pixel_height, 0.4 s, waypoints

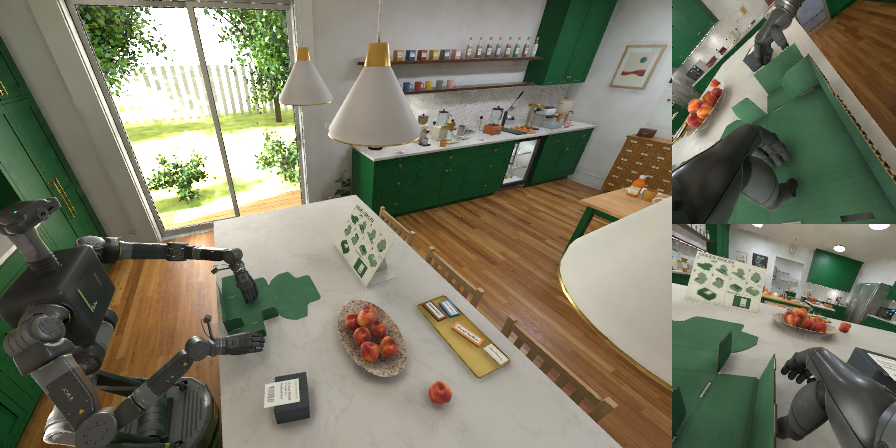R -355 999 717, 22 85 48, 95 -29 9, 63, tips 13 7 124, 21 86 125, 4 86 125, -12 86 122, -28 88 110. L -454 1026 975, 0 100 0, -61 0 79, 27, tips 15 -25 123, 21 -66 124, 4 -68 125, -12 -70 122, -28 -72 109. Base. Camera 1042, -1 53 85, 100 1 0

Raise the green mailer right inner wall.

R251343018499513500499t502501500i500500500m500501500r500500500 L245300002500500501501t500498500i500497501m500499501l500499500 B500500500
